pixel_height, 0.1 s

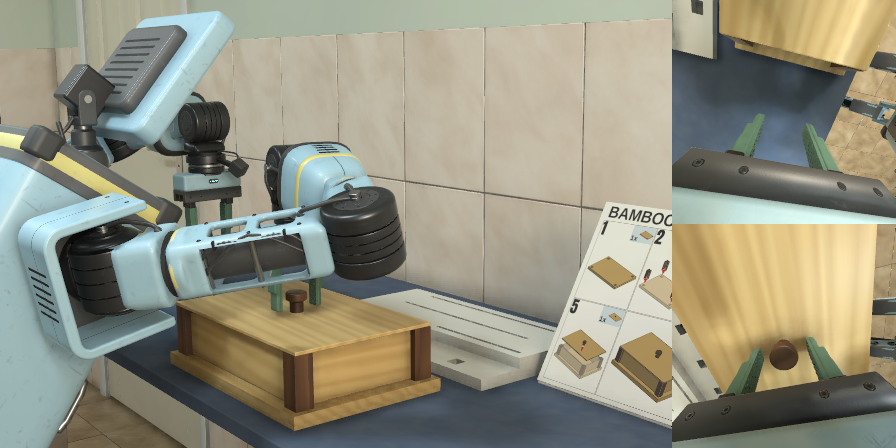R -70 377 1497, -1 100 -2, -82 -2 -58, 60. L -230 320 1721, 1 100 0, -82 1 -58, 53. Base. Camera 503, 0 17 99, 100 2 0

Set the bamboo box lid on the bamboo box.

R295298128500500500500 L209239183 B500500500
